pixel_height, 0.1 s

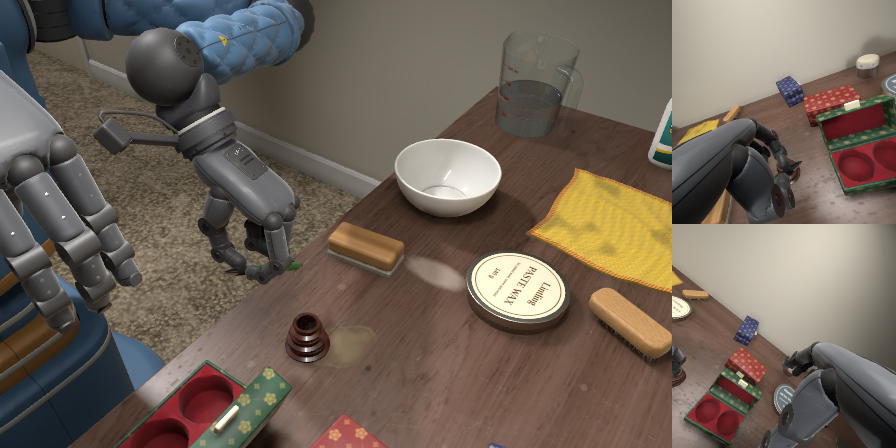R -189 252 285, 0 100 0, 79 0 -61, 96, tips 17 -13 122, 29 106 124, 6 107 125, -18 107 121. L -98 430 432, -12 97 -20, -94 -4 35, 0, tips 17 -34 107, 25 -55 109, 6 -44 68, -13 -42 61. Camera 539, -1 64 76, 100 2 0

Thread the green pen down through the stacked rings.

R054240287 L252263126485500510500t500499500i500503499m500500499r500500500
